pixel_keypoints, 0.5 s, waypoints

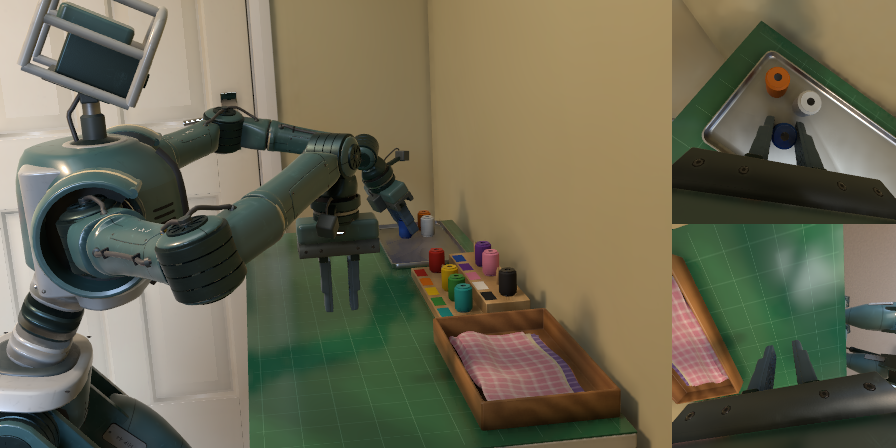R 8 109 1360, 6 96 26, -99 8 -8, 24. L 159 5 2134, 48 75 45, 48 20 -85, 28. Base. Camera 582, -6 -97 -25

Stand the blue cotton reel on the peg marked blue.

R499491500 L545399489573464494569461483
